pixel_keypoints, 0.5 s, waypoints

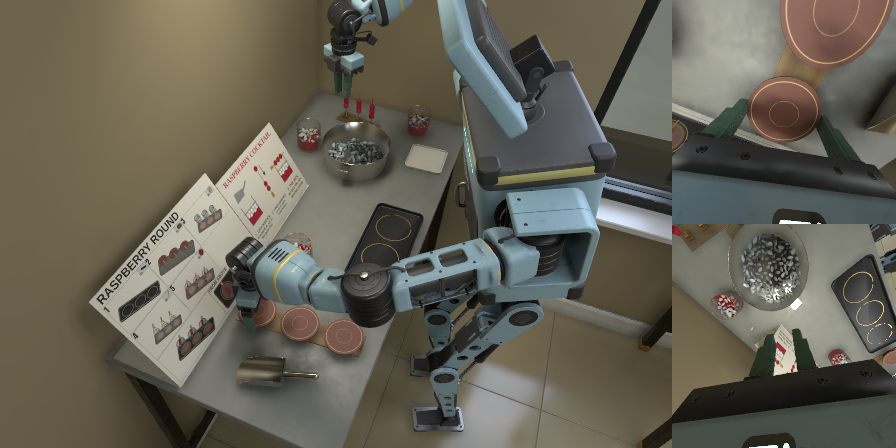R 19 -376 1411, -1 69 73, 66 55 -51, 24. L -200 214 1264, -1 67 74, -14 73 -67, 96. Base. Camera 1970, 1 -68 -74

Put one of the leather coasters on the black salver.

L424566482425638484433583482
